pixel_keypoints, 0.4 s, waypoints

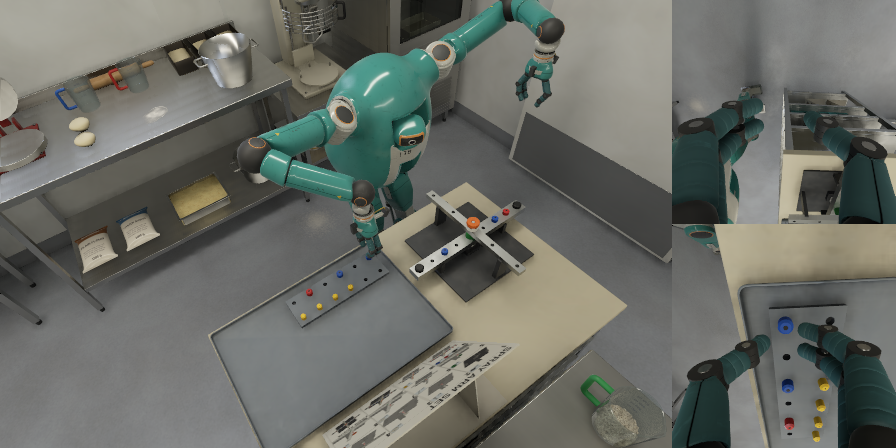R 96 73 1276, 12 66 74, 54 58 -60, 27, tips 0 -23 146, 12 22 147, -12 21 146. L 668 -428 1416, 11 64 76, 54 60 -59, 40, tips 0 29 146, 12 -29 146, -12 -28 146. Base. Camera 1099, -10 -64 -76

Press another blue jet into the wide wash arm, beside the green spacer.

R528505520527537517534549521t500500500i500500500m500500500 L702264500700319498684306502t500500500i500500500m500499501 B500500500
